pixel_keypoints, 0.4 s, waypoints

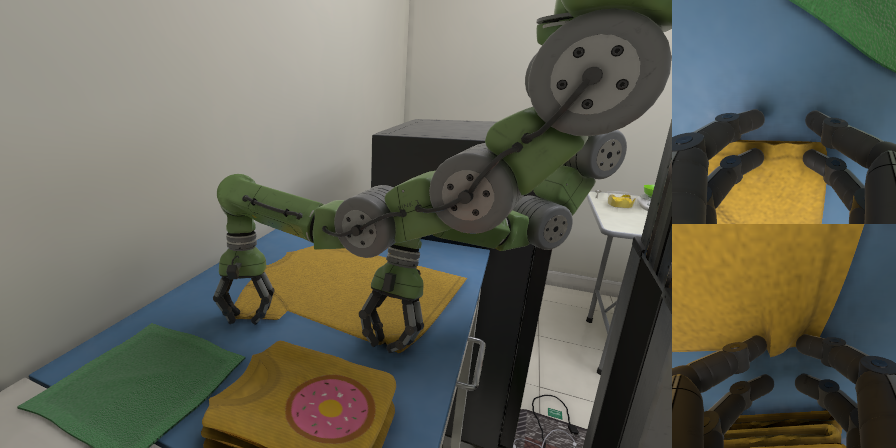R 96 222 743, -18 98 6, 84 18 -52, 23, tips 18 -21 145, 18 18 144, -18 17 144, -18 -17 144. L -193 192 839, 0 98 22, -100 -1 3, 32, tips 18 25 146, 18 -24 146, -18 -25 146, -18 25 146. Base. Camera 488, -1 -94 -35

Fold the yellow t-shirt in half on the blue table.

R559583504543672496552678512t500517496i500480493m500480494r500520493 L407555502402634501416635501t500489497i500515495m500515496r500485496 B500500500
